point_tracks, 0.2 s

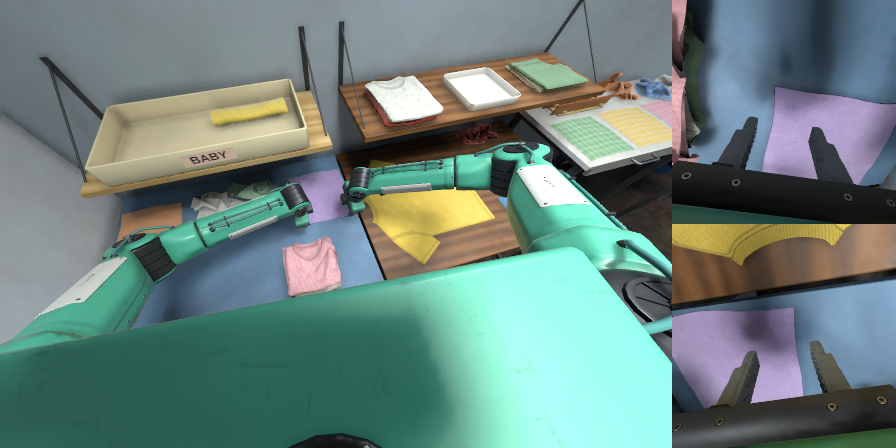R 49 -68 875, -13 27 95, 26 94 -23, 56. L -127 -24 850, -4 23 97, -28 -94 21, 56. Base. Camera 806, 0 -50 -87
0: (354.0, 193.3, 0.761)
1: (345.1, 196.7, 0.884)
2: (350.3, 214.5, 0.867)
10: (297.4, 207.3, 0.733)
11: (299.0, 207.3, 0.858)
12: (304.0, 226.0, 0.842)
base: (0.000, 0.000, 0.000)

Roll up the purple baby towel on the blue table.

0: (350.7, 191.8, 0.801)
1: (343.1, 197.1, 0.925)
2: (348.2, 213.7, 0.902)
10: (296.6, 204.4, 0.774)
11: (299.1, 207.1, 0.899)
12: (303.6, 224.5, 0.878)
